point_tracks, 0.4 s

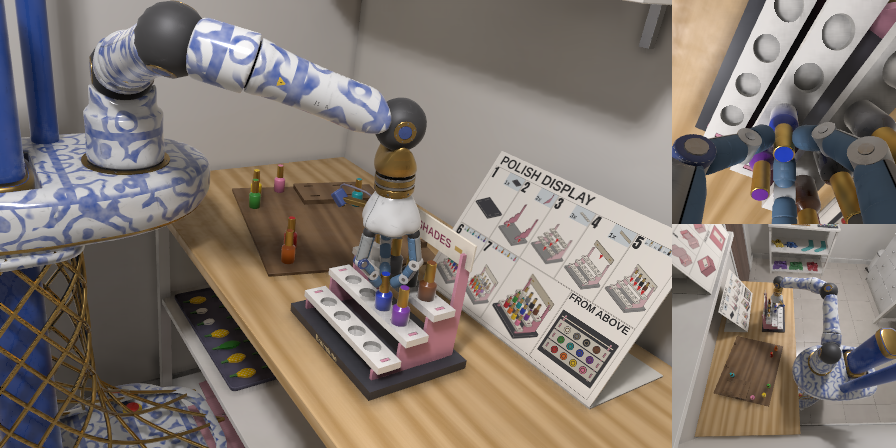R 79 83 985, -4 89 46, 86 -20 47, 16, tips 0 -17 146, 13 8 146, -13 8 146. Base. Camera 626, 10 -90 -42
0: (391.2, 207.5, 0.930)
1: (375.4, 278.1, 0.976)
2: (394.1, 272.6, 0.993)
3: (0.000, -0.017, 0.146)
4: (0.013, 0.008, 0.146)
5: (-0.013, 0.008, 0.146)
base: (0.000, 0.000, 0.000)

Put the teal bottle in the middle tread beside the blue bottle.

0: (391.2, 207.5, 0.930)
1: (373.0, 278.8, 0.974)
2: (396.4, 271.9, 0.995)
3: (0.000, -0.021, 0.146)
4: (0.018, 0.010, 0.146)
5: (-0.018, 0.010, 0.147)
